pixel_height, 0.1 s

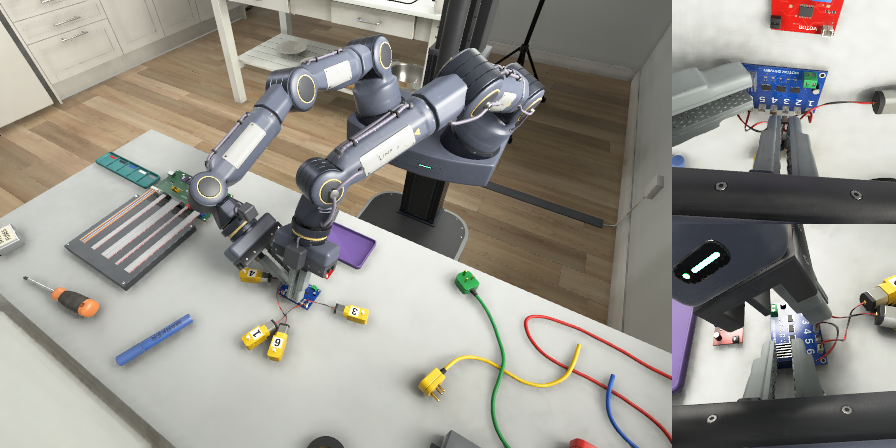R -99 590 393, 67 61 -43, -54 0 -84, 13. L -79 578 344, -24 89 -39, 86 0 -52, 5. Camera 610, 0 74 67, 100 1 0

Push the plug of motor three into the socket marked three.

R288276010502500501495 L295293030502501497495
